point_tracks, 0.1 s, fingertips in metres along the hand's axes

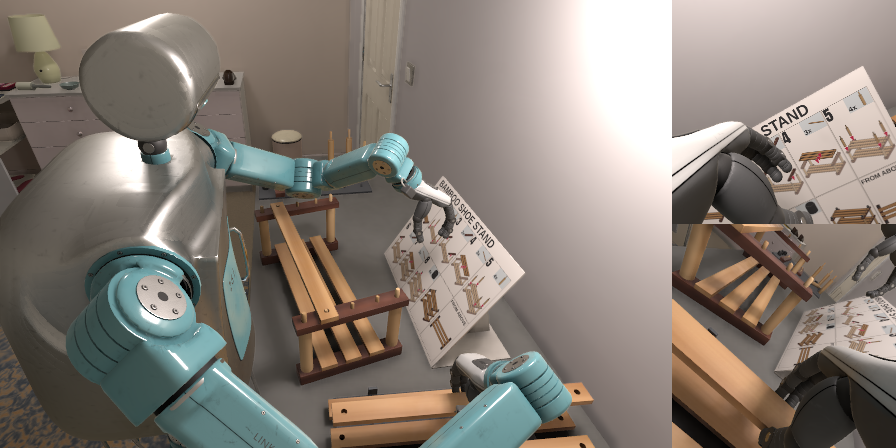R 231 318 700, -1 84 55, -9 -55 83, 31, tips 15 24 124, 22 70 125, 4 70 126. L 220 24 889, 5 91 41, -94 19 -29, 46, tips 15 -16 124, 21 -78 125, 4 -77 126. Base. Camera 767, 0 -83 -55
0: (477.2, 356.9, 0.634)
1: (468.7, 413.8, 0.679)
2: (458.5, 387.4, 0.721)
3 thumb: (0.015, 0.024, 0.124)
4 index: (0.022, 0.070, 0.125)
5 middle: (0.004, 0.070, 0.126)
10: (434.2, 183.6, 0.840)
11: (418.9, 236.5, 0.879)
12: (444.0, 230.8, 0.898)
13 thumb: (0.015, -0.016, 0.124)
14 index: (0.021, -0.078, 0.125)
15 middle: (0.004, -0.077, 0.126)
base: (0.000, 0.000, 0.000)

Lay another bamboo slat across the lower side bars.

0: (484.6, 332.3, 0.606)
1: (473.3, 389.3, 0.656)
2: (465.4, 370.7, 0.687)
3 thumb: (0.017, 0.050, 0.116)
4 index: (0.021, 0.052, 0.120)
5 middle: (0.004, 0.060, 0.122)
10: (434.3, 181.6, 0.836)
11: (418.9, 234.8, 0.876)
12: (444.1, 229.2, 0.895)
